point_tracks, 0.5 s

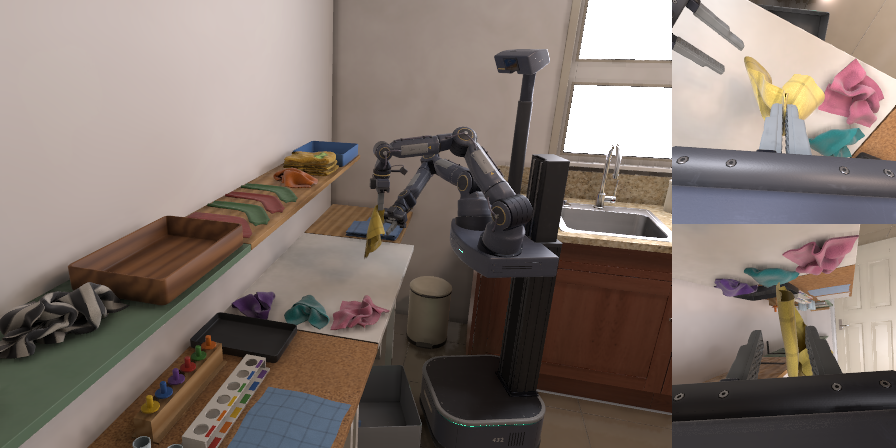R 199 28 2096, -54 62 -57, 81 20 -56, 43. L 176 -68 1957, -2 94 33, 7 33 -94, 3. Base. Camera 1670, 1 -94 -33
0: (395.2, 212.6, 2.165)
1: (375.4, 228.2, 2.114)
2: (388.2, 231.3, 2.079)
10: (380.8, 176.3, 1.918)
11: (379.9, 206.7, 1.946)
12: (379.0, 204.9, 1.969)
base: (0.000, 0.000, 0.000)

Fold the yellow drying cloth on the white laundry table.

0: (391.9, 218.5, 2.137)
1: (372.2, 234.6, 2.085)
2: (384.5, 237.7, 2.052)
10: (380.7, 176.3, 1.918)
11: (379.8, 206.8, 1.945)
12: (378.8, 204.9, 1.969)
